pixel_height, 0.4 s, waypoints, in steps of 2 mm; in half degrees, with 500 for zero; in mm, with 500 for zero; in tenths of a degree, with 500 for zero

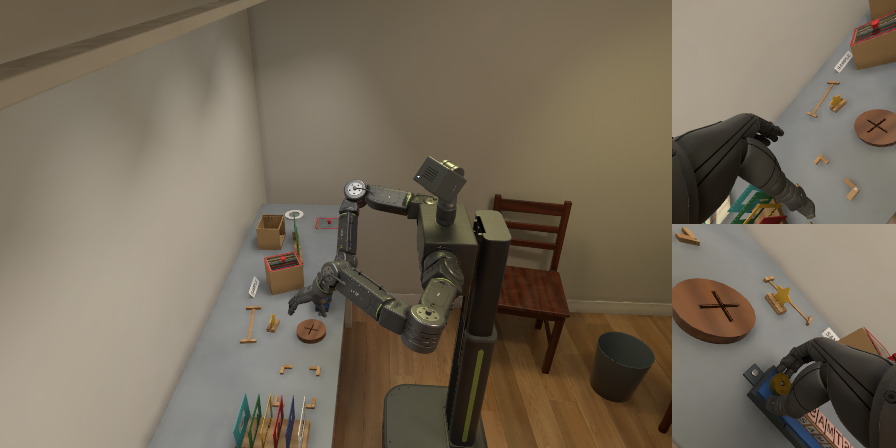R -75 1184 1421, 1 100 0, -100 1 -7, 30, tips 12 18 105, 20 60 105, 6 61 105, -8 34 51, -18 34 46. L -101 951 1098, 0 100 0, 96 0 -29, 81, tips 13 10 103, 18 -89 104, 3 -90 105, -11 -90 102, -24 -88 86. Base. Camera 2079, -1 50 86, 100 2 0

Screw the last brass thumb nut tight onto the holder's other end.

R321301448499438502501t500500500i500500500m500499500r500500503l501499503 L308311564500499500500 B500500500
